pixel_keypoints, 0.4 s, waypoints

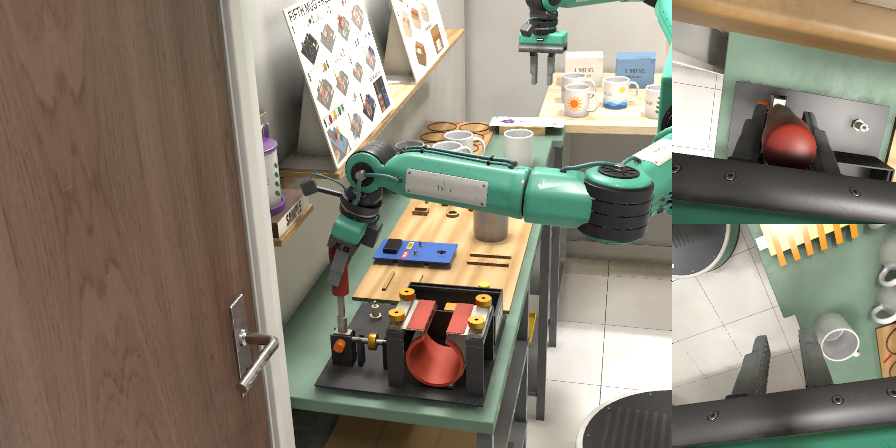R 522 -366 2193, 7 91 40, -89 -13 45, 28. L 4 83 1479, -26 83 48, 30 -40 86, 32. Base. Camera 849, -7 -92 -39

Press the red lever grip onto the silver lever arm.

R705213500 L521500506504582496501590515 B500500500
